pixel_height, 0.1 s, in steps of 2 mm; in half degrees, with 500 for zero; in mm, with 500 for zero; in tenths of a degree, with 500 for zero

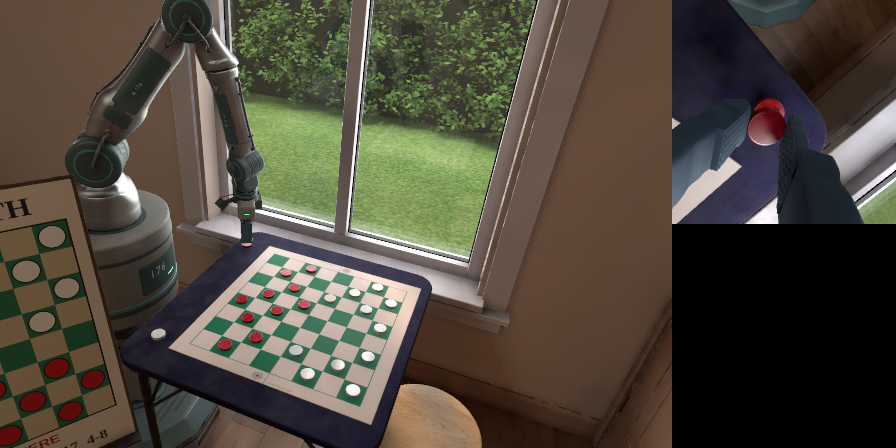R -223 726 1181, -6 97 22, -19 -23 95, 29. Base. Camera 1484, 3 50 87, 100 -7 0

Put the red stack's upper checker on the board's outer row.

R248234381498513500491
